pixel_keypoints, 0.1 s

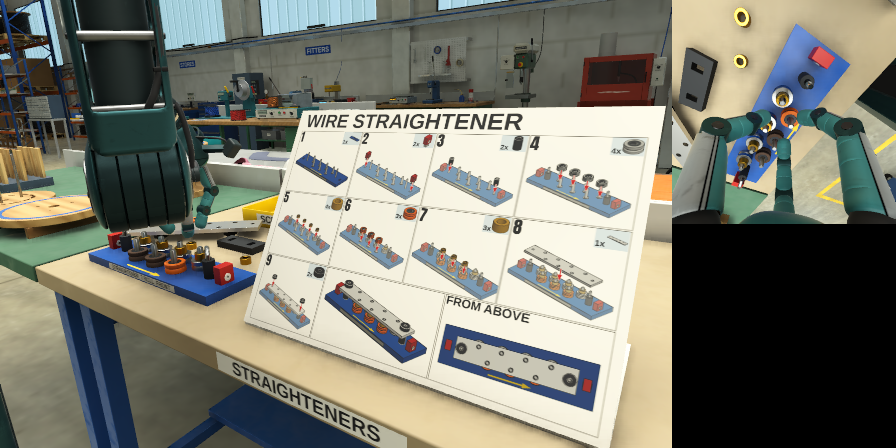R -242 0 748, 4 96 28, -60 25 -76, 37, tips 0 -27 153, 23 13 152, -24 14 153. Base. Camera 295, -5 -96 -28

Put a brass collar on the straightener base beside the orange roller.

R374378519397481520367494516t500500500i501500500m500500500 B500500500
